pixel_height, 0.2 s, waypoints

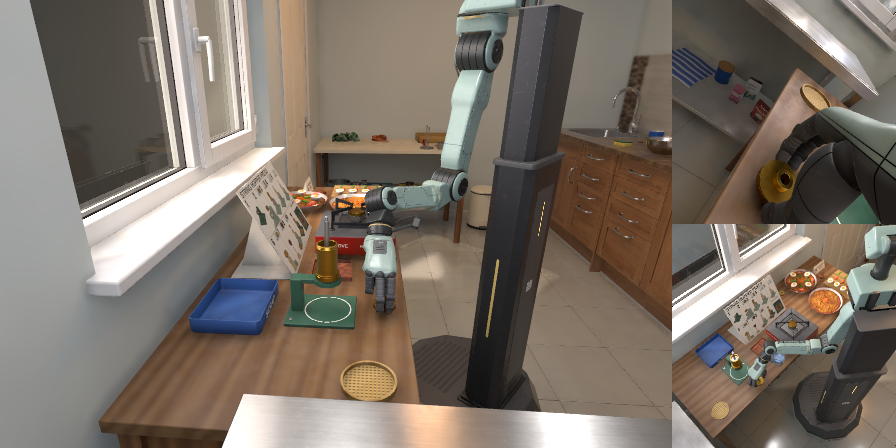R 121 543 896, 0 100 -1, -13 -1 -99, 52, tips 19 20 148, 31 91 150, 8 91 149, -13 48 73. Base. Camera 561, 0 35 94, 100 1 0

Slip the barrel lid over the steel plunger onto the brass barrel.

R384290046500500500486t501513498i499495499m500495499r500502495 B500500500
